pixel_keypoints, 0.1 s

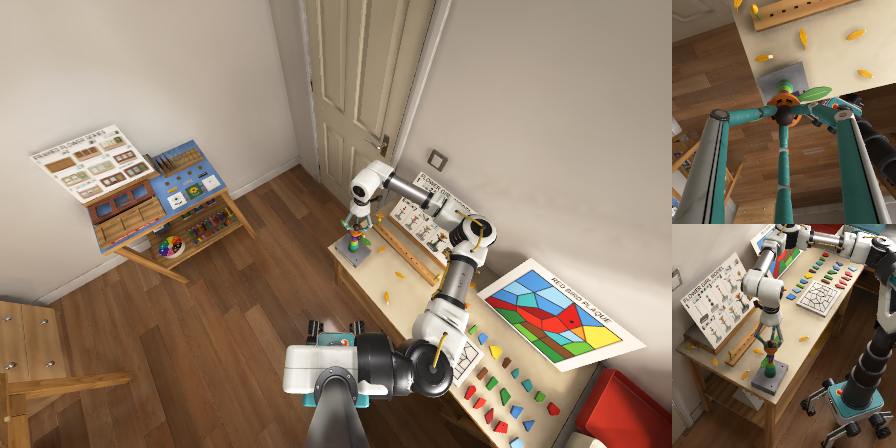R 91 12 994, -1 49 87, -9 87 -49, 24, tips 0 -18 199, 16 9 199, -16 9 199. Base. Camera 1155, 0 -49 -87

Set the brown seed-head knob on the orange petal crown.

R522482500522500495518507505t500506498i490497497m508497498 B500500500
